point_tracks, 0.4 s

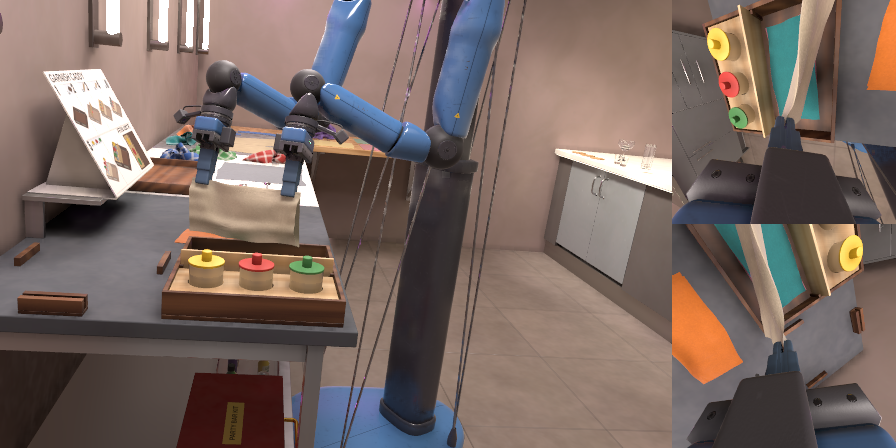R -280 -95 1230, -17 98 -10, -15 -12 -98, 2. L -97 -67 1196, -17 98 -10, 16 13 98, 2. Base. Camera 1286, 10 -96 -26
0: (213.6, 123.3, 1.242)
1: (204.8, 179.0, 1.241)
2: (200.9, 176.9, 1.219)
10: (298.4, 134.0, 1.208)
11: (289.3, 191.2, 1.207)
12: (286.8, 189.3, 1.185)
base: (0.000, 0.000, 0.000)

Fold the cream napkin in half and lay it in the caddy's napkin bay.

0: (212.9, 128.2, 1.192)
1: (206.4, 186.5, 1.189)
2: (203.9, 184.4, 1.166)
10: (304.0, 137.9, 1.191)
11: (297.6, 196.3, 1.188)
12: (297.0, 194.4, 1.166)
